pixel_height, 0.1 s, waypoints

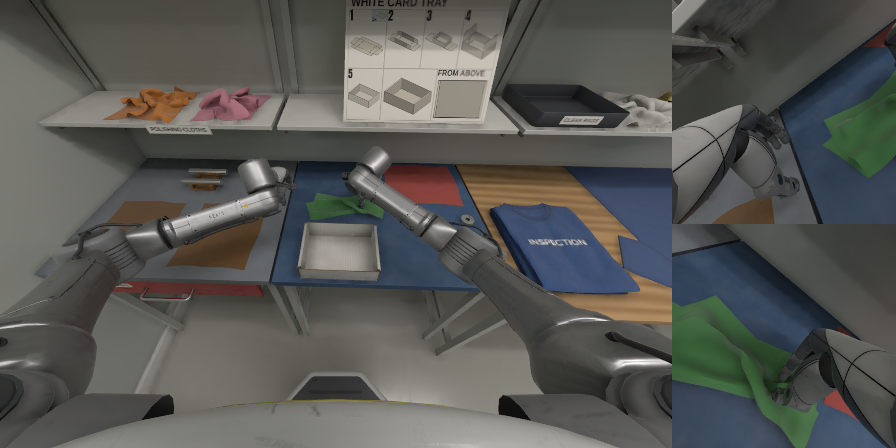R 99 608 610, 0 98 -21, 3 21 98, 4, tips 16 34 135, 17 63 136, 7 47 80, -11 43 72. L -177 544 589, 1 99 14, -4 14 -99, 54, tips 13 -16 134, 24 -86 135, 6 -86 135, -12 -86 132. Base. Head 0 50. Camera 630, 0 77 64, 100 0 0

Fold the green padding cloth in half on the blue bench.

R361202021501501500496t502510500i501490499m500500500r500500500 L285193086501500500501t500501500i500499500r500500500 B500500500 E505499
